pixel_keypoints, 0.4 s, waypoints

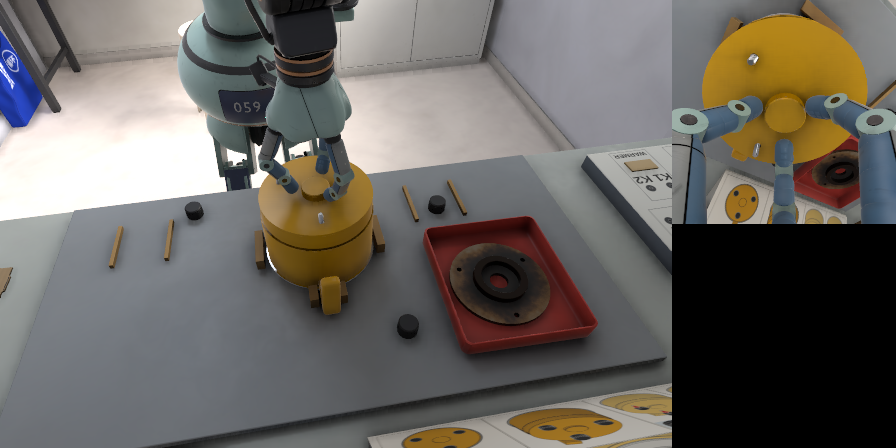R -28 -58 551, 2 66 75, 97 -18 13, 43, tips 0 -29 146, 25 15 147, -25 15 146. Base. Camera 518, -2 -67 -74

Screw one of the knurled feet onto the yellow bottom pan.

R439281490429414493473403490t500500500i500500500m500500500 B500500500
